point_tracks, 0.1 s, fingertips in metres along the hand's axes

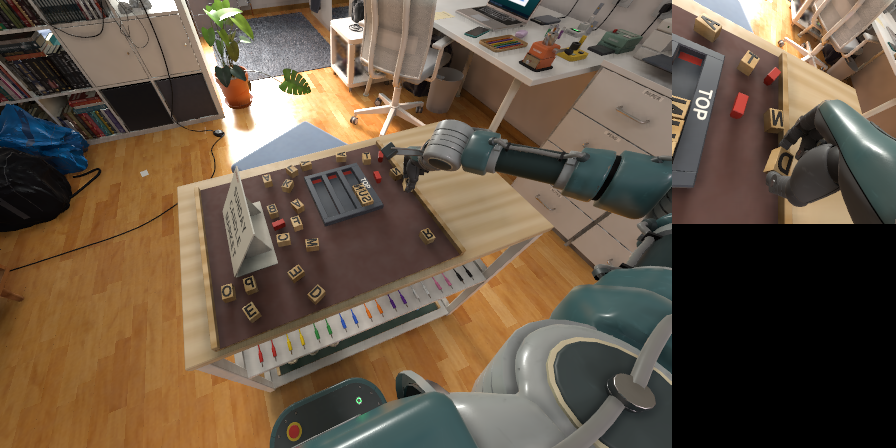R 190 -111 696, 0 59 81, 1 -81 59, 15, tips 15 26 124, 15 68 125, 6 43 74, -10 40 66, -21 39 59. Base. Camera 550, 0 -58 -81
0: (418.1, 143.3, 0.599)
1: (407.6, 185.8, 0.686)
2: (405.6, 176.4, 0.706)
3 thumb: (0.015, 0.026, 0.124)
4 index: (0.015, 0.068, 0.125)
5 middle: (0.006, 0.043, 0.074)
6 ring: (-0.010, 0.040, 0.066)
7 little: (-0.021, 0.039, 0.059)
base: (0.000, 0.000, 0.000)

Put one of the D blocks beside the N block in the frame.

0: (415.6, 137.8, 0.588)
1: (404.4, 179.4, 0.679)
2: (403.9, 174.0, 0.691)
3 thumb: (0.016, 0.039, 0.120)
4 index: (0.017, 0.055, 0.121)
5 middle: (0.006, 0.043, 0.071)
6 ring: (-0.010, 0.040, 0.063)
7 little: (-0.021, 0.039, 0.057)
